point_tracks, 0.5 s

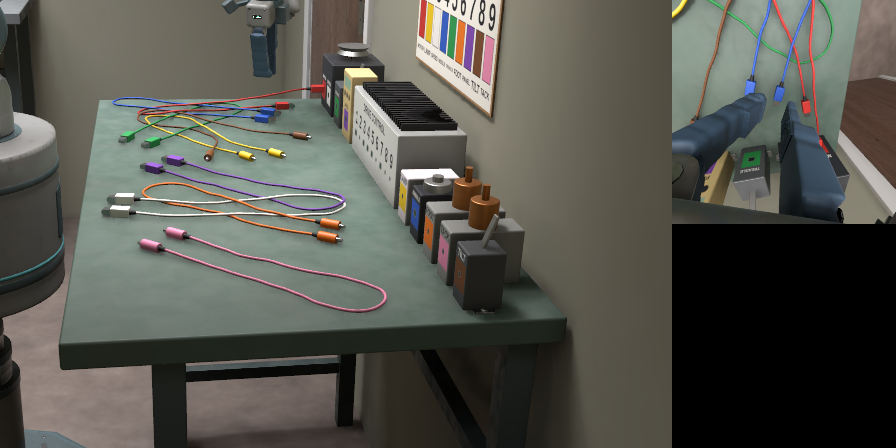R -140 -315 1961, -1 88 48, 21 -47 86, 24. Base. Camera 520, 4 -93 -36
0: (264.7, 9.8, 1.904)
1: (263.2, 71.4, 1.942)
2: (269.1, 64.4, 1.980)
base: (0.000, 0.000, 0.000)

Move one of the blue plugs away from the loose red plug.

0: (265.5, 27.9, 1.923)
1: (262.5, 88.5, 1.961)
2: (268.3, 81.3, 1.999)
base: (0.000, 0.000, -0.001)
